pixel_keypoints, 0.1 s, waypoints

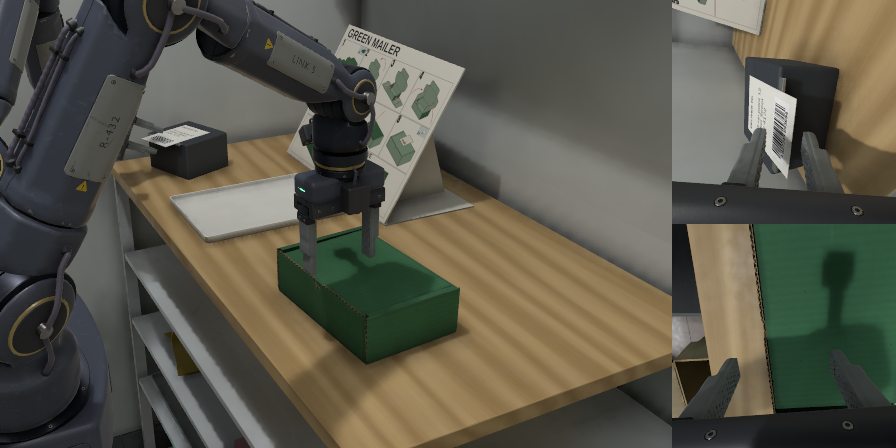R 5 42 1105, 0 91 42, 84 -22 49, 82. L -361 -167 1636, 57 15 81, -31 95 4, 32. Base. Camera 1411, 0 -91 -42

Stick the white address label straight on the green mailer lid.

R503419500471559500535532500 L269351500315380500319365500 B500500500
